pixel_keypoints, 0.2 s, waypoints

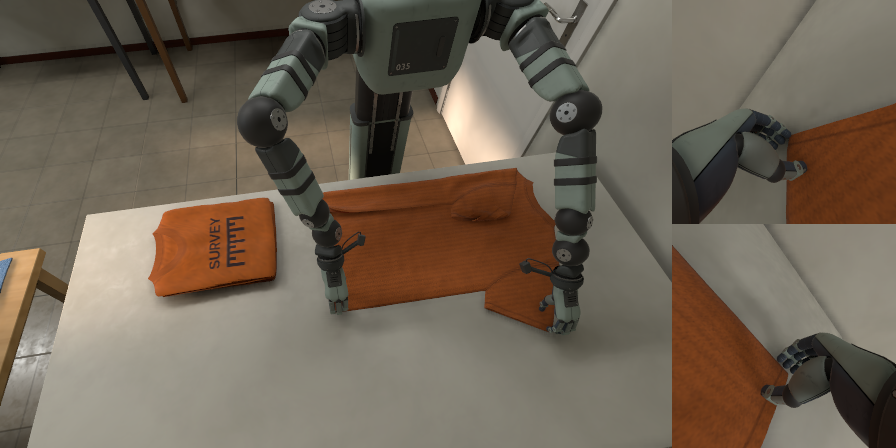R 12 194 942, 3 55 84, 15 82 -54, 37, tips 12 14 104, 17 64 105, 3 65 106, -10 65 102. L 527 235 906, 1 53 85, -16 -83 53, 37, tips 12 -15 105, 18 -64 105, 3 -64 105, -11 -65 102. Base. Camera 1701, -2 -54 -84

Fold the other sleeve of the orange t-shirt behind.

R502582502502598499505623504t501500499i500500500m500500500r500500500 L735614502704625499713653504t500500500i500500501m500500500r500500500
